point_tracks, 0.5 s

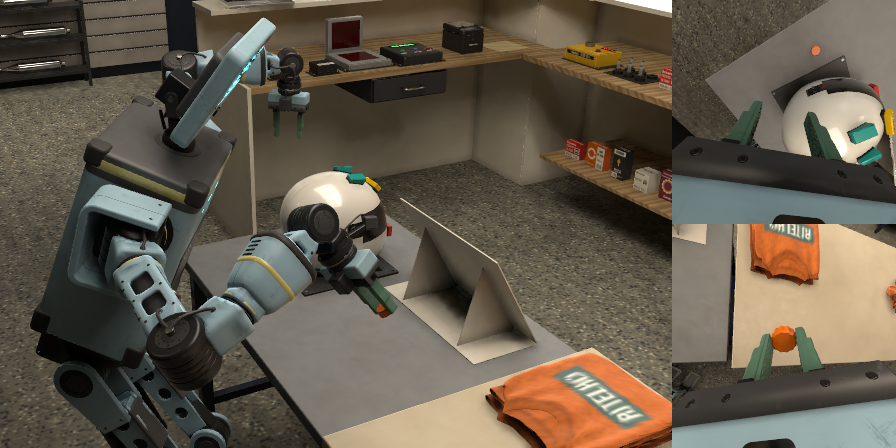R 86 149 1521, 60 71 35, 58 -10 -81, 30. L -139 -264 2431, -4 91 40, 97 13 -19, 56. Base. Camera 1139, 0 -91 -42
0: (342.6, 258.9, 1.479)
1: (373.7, 305.3, 1.541)
2: (391.0, 304.9, 1.501)
10: (288.1, 91.7, 2.382)
11: (299.8, 133.5, 2.423)
12: (274.6, 130.6, 2.438)
base: (0.000, 0.000, 0.000)

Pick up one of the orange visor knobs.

0: (342.2, 258.9, 1.479)
1: (375.6, 305.2, 1.536)
2: (388.4, 304.9, 1.506)
10: (287.9, 91.7, 2.382)
11: (299.6, 133.5, 2.423)
12: (274.5, 130.6, 2.438)
base: (0.020, 0.078, 0.197)
